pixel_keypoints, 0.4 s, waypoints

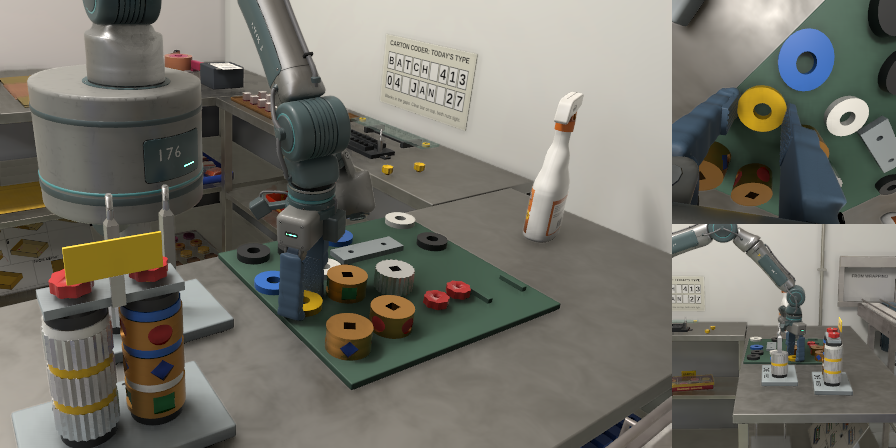R -37 96 896, -3 87 49, 40 -44 80, 53. Camera 477, 7 -91 -41

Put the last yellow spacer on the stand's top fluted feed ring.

R454338415445480425465452418
